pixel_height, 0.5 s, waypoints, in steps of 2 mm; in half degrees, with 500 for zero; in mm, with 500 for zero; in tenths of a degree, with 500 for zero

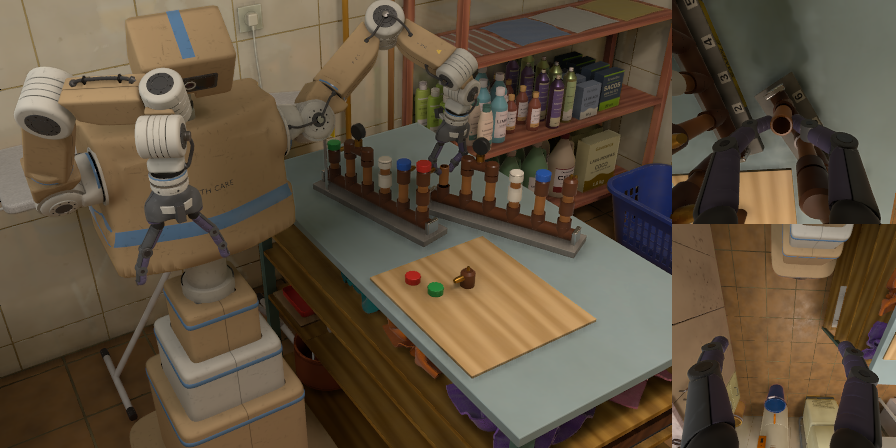R -282 710 1019, 0 100 0, 87 0 49, 126, tips 0 -74 146, 0 74 147. L 251 905 1689, -11 99 14, 90 4 44, 16, tips 0 15 144, 0 -18 146. Base. Camera 1826, -2 53 85, 100 4 0

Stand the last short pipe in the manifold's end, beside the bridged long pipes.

R183262558 L444169459500500500485t500461472i500555454 B500500500
